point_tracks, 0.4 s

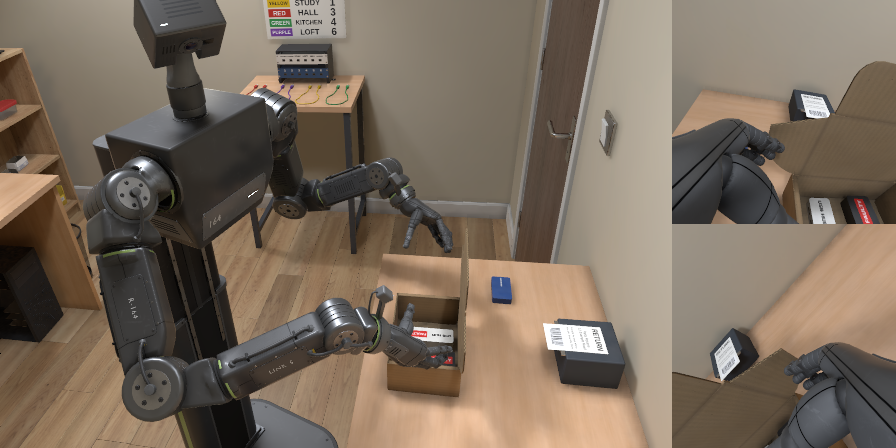R 167 191 986, 54 -21 81, 62 75 -22, 81, tips 13 -10 103, 18 89 104, 3 90 105, -11 90 102, -24 88 86. L 208 49 1233, -2 95 -31, -99 -6 -11, 81, tips 13 11 103, 18 -87 105, 3 -90 106, -11 -91 102, -23 -85 87. Base. Camera 912, -6 -84 -54
0: (397.3, 355.8, 0.889)
1: (409.2, 306.8, 0.997)
2: (445.7, 351.1, 0.975)
3: (0.013, -0.010, 0.103)
4: (0.018, 0.089, 0.104)
5: (0.003, 0.090, 0.105)
6: (-0.011, 0.090, 0.102)
7: (-0.024, 0.088, 0.086)
10: (425.4, 195.2, 1.270)
11: (405.2, 243.5, 1.227)
12: (448.5, 246.0, 1.238)
13: (0.013, 0.011, 0.103)
14: (0.018, -0.087, 0.105)
15: (0.003, -0.090, 0.106)
16: (-0.011, -0.091, 0.102)
17: (-0.023, -0.085, 0.087)
base: (0.000, 0.000, 0.000)

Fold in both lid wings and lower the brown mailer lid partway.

0: (397.2, 355.7, 0.889)
1: (409.0, 306.8, 0.998)
2: (445.5, 351.1, 0.975)
10: (421.6, 198.5, 1.283)
11: (410.5, 240.3, 1.203)
12: (448.7, 246.1, 1.241)
13: (0.013, 0.011, 0.104)
14: (0.018, -0.089, 0.105)
16: (-0.011, -0.090, 0.102)
17: (-0.023, -0.087, 0.085)
